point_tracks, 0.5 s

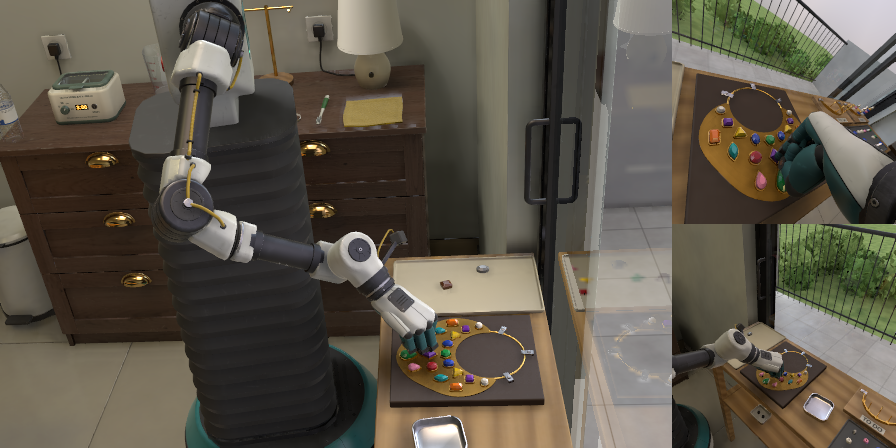R 165 227 1551, 27 81 52, 70 20 -68, 0, tips 21 44 80, 18 44 123, 6 43 74, -10 40 67, -22 39 60. Base. Camera 1086, -10 -83 -54
0: (410.2, 296.6, 1.489)
1: (420.7, 345.3, 1.557)
2: (429.2, 348.6, 1.544)
3: (0.021, 0.044, 0.080)
4: (0.018, 0.044, 0.123)
5: (0.006, 0.043, 0.074)
6: (-0.010, 0.040, 0.067)
7: (-0.022, 0.039, 0.060)
base: (0.000, 0.000, 0.000)

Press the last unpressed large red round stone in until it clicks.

0: (412.0, 307.7, 1.461)
1: (423.0, 356.9, 1.529)
2: (431.6, 360.2, 1.516)
3: (0.021, 0.044, 0.081)
4: (0.017, 0.048, 0.125)
6: (-0.010, 0.040, 0.066)
